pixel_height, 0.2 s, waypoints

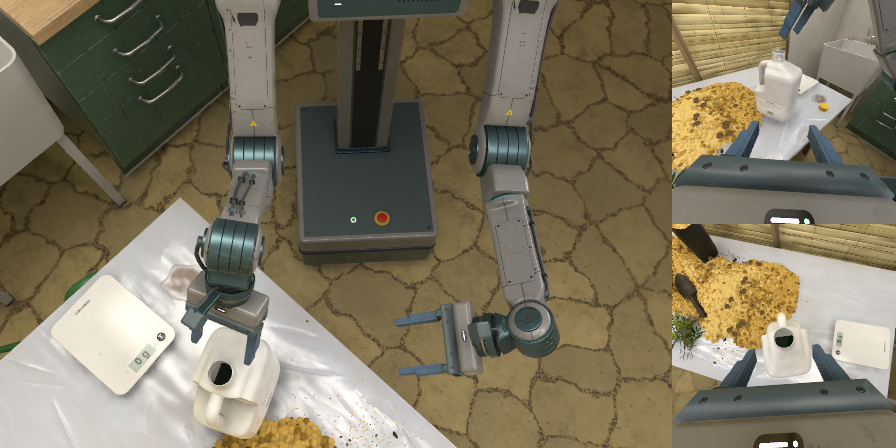R -178 938 177, -19 87 -46, -93 0 37, 80. L 112 1009 188, -90 43 -5, -5 0 100, 70. Camera 1267, 0 93 38, 100 0 0

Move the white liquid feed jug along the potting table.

R224353309500500500488 L404345258499500500500
